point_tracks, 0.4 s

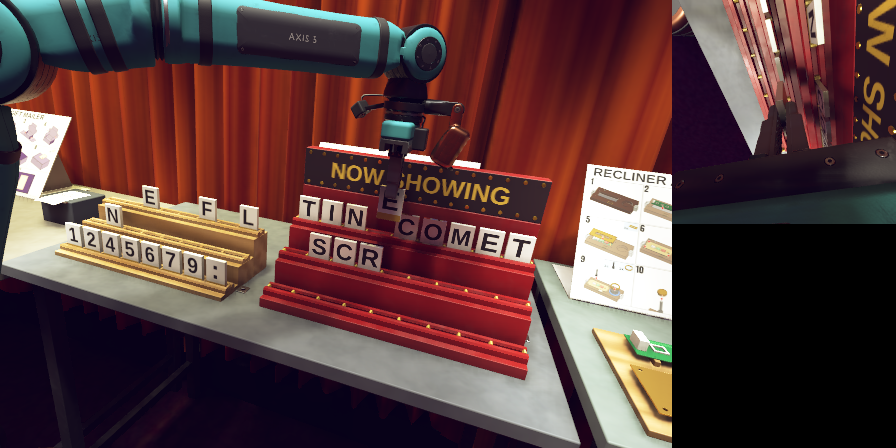R 101 -60 680, -10 94 32, 32 -27 91, 7. Camera 400, 9 -94 -32
0: (401.7, 120.6, 0.642)
1: (390.1, 191.0, 0.668)
2: (392.9, 188.1, 0.692)

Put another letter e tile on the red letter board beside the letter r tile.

0: (410.9, 168.5, 0.657)
1: (400.0, 235.0, 0.686)
2: (401.8, 231.7, 0.704)
